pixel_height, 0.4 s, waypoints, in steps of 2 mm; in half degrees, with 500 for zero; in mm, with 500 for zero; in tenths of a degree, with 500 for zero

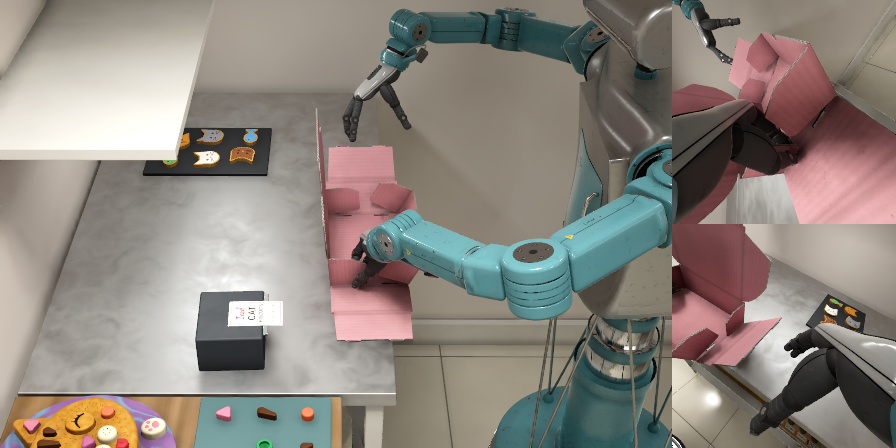R 96 1032 1691, 20 91 -35, -98 16 -15, 96, tips 15 -12 123, 21 106 124, 4 106 125. L 43 1115 1305, -41 91 0, 3 1 -100, 0, tips 14 -38 124, 20 -49 125, 5 -51 124. Base. Camera 2015, 0 60 80, 100 0 0

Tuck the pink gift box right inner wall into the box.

R377154471501502500500t500501500i500500500m500500500 L356285441498500498500t506470486i498521490m500506497 B500500500
